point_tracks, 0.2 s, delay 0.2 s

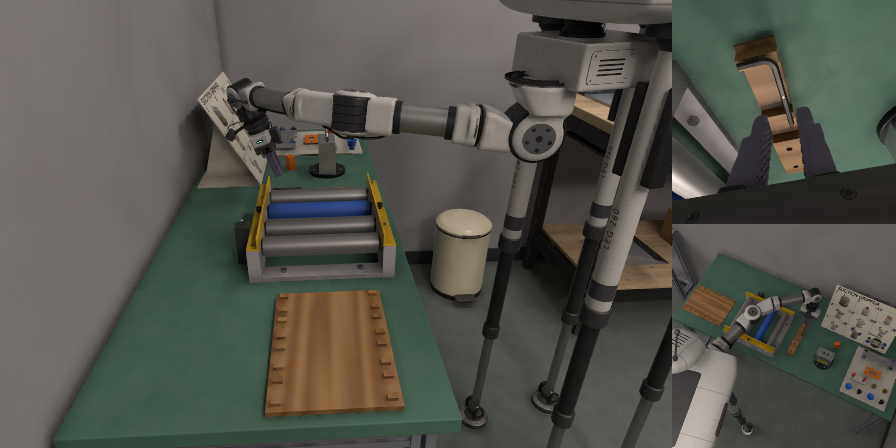R -162 -152 1291, 35 82 46, -5 -47 88, 23. Base. Camera 553, -1 -88 -47
0: (258.7, 129.5, 1.236)
1: (276.5, 171.5, 1.272)
2: (277.5, 165.9, 1.310)
base: (0.000, 0.000, 0.000)

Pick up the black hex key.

0: (264.7, 146.9, 1.259)
1: (282.0, 187.7, 1.295)
2: (282.8, 181.7, 1.333)
